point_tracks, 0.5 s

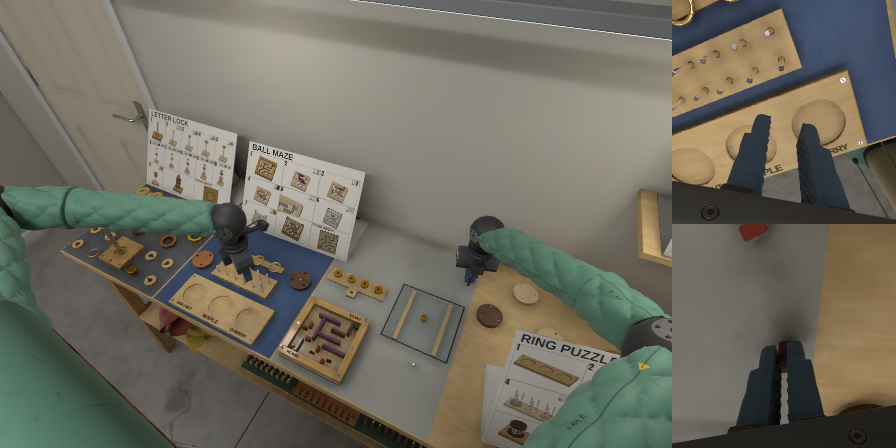R 405 164 1146, 4 68 73, 98 12 -16, 7. L -249 136 1048, 4 68 73, 47 63 -62, 22. Base. Camera 989, -4 -68 -73
0: (478.3, 252.3, 1.059)
1: (464.2, 276.5, 1.148)
2: (473.4, 277.8, 1.144)
10: (235.2, 244.2, 0.960)
11: (247.7, 277.5, 1.035)
12: (242.8, 266.8, 1.061)
base: (0.000, 0.000, 0.000)

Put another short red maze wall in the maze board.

0: (480.3, 246.5, 1.036)
1: (467.0, 271.8, 1.125)
2: (474.0, 272.8, 1.122)
10: (235.2, 244.2, 0.960)
11: (247.6, 277.5, 1.035)
12: (242.7, 266.8, 1.061)
